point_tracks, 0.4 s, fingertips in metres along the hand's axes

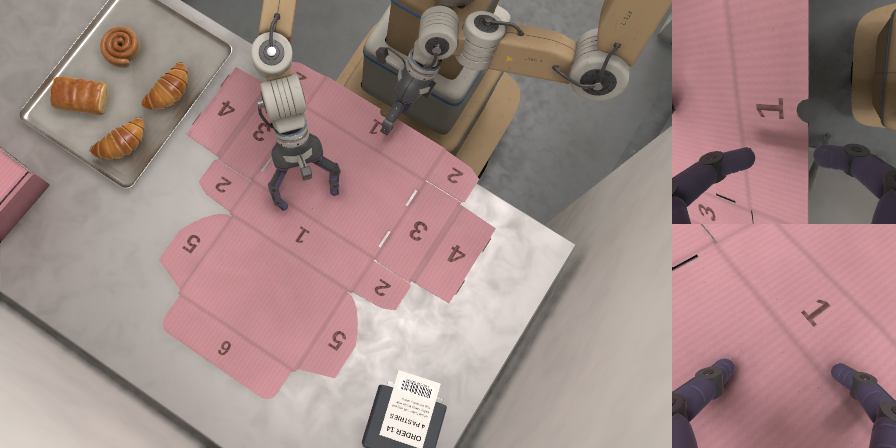R -53 -52 1386, 15 68 71, -96 28 -6, 84, tips 0 -51 146, 0 49 146. L 115 -201 1409, -24 51 82, 50 -66 56, 45, tips 0 31 130, 0 -30 130. Base. Camera 1360, -1 -22 -98
0: (295.3, 148.3, 1.300)
1: (333.3, 188.3, 1.389)
2: (281.1, 203.1, 1.383)
3 thumb: (0.000, -0.051, 0.146)
4 index: (0.000, 0.049, 0.146)
10: (414.5, 78.2, 1.310)
11: (401.3, 110.3, 1.427)
12: (386.2, 129.6, 1.391)
13 thumb: (0.000, 0.031, 0.130)
14 index: (0.000, -0.030, 0.130)
base: (0.000, 0.000, 0.000)

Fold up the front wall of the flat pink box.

0: (296.1, 148.9, 1.308)
1: (333.9, 188.2, 1.398)
2: (282.0, 203.0, 1.392)
3 thumb: (0.000, -0.049, 0.146)
4 index: (0.000, 0.051, 0.148)
10: (414.0, 80.9, 1.316)
11: (400.6, 112.4, 1.433)
12: (385.6, 131.5, 1.397)
